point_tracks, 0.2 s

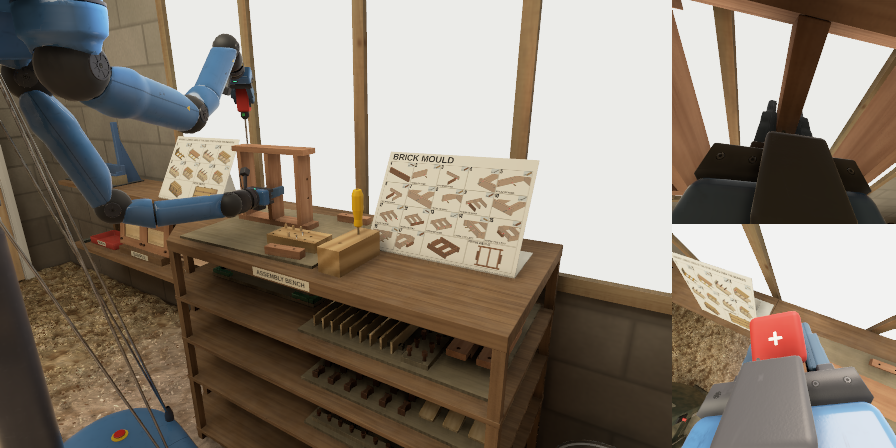R -317 -433 1497, 5 43 90, 100 -1 -5, 46. L -205 -119 1512, 55 -27 79, -84 -14 53, 22. Base. Camera 455, -3 -95 -30
0: (234.1, 71.8, 1.389)
1: (233.8, 97.8, 1.499)
2: (252.7, 97.4, 1.495)
10: (252.3, 196.5, 1.417)
11: (271.8, 188.4, 1.523)
12: (281.0, 189.5, 1.501)
base: (0.000, 0.000, 0.000)

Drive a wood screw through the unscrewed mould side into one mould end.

0: (235.1, 76.8, 1.398)
1: (236.3, 102.9, 1.507)
2: (252.3, 102.5, 1.503)
10: (252.4, 196.4, 1.417)
11: (274.2, 188.6, 1.518)
12: (278.6, 189.1, 1.507)
